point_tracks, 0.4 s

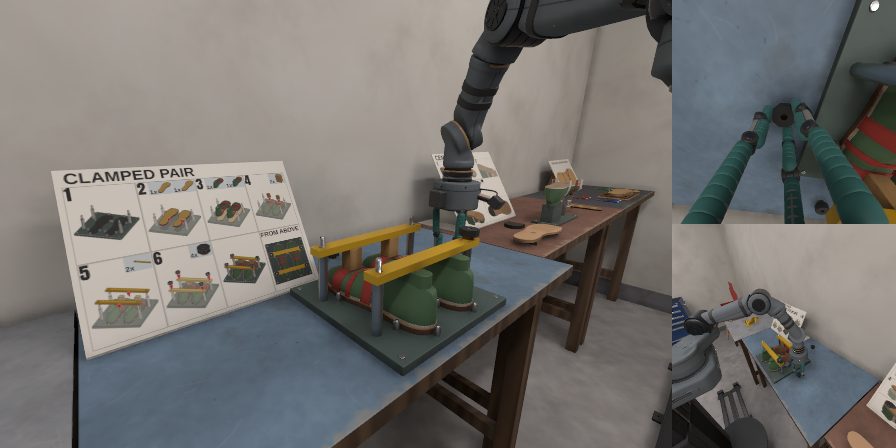R 274 93 757, 0 97 26, 5 26 -96, 34. Base. Camera 311, 0 -97 -26
0: (452.4, 213.3, 0.726)
1: (443.3, 257.4, 0.784)
2: (452.3, 265.8, 0.731)
base: (0.000, 0.000, 0.000)

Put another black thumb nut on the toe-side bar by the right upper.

0: (453.1, 183.1, 0.708)
1: (444.2, 231.0, 0.761)
2: (453.0, 236.6, 0.717)
